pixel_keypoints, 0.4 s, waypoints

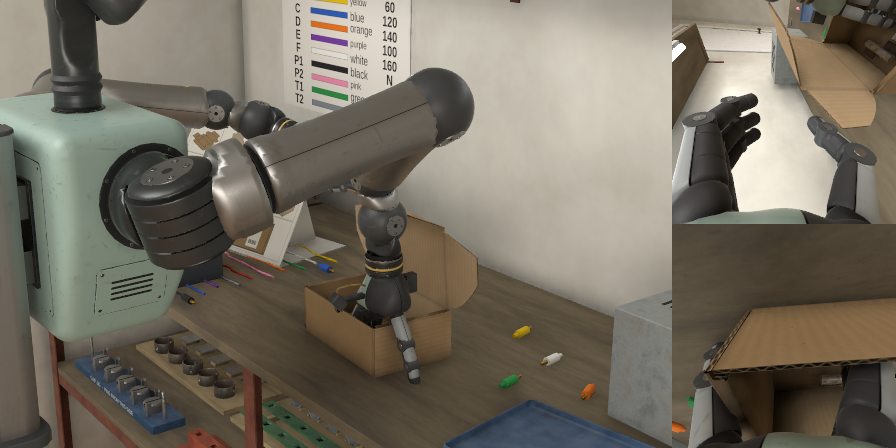R 82 212 1760, 5 94 34, -51 -27 82, 126, tips 0 -75 145, 23 75 146, 0 74 147, -23 74 146. L 35 -100 1932, 78 39 -49, -16 88 46, 55, tips 0 37 145, 23 -38 146, 0 -36 147, -23 -36 146. Base. Camera 1591, -1 -96 -30

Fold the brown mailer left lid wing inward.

R546600502573725502527680498t500503501i500484505m500498501r500499500 L479370513514443505538386520t500502500i500500500m500498500r500498500 B500500500
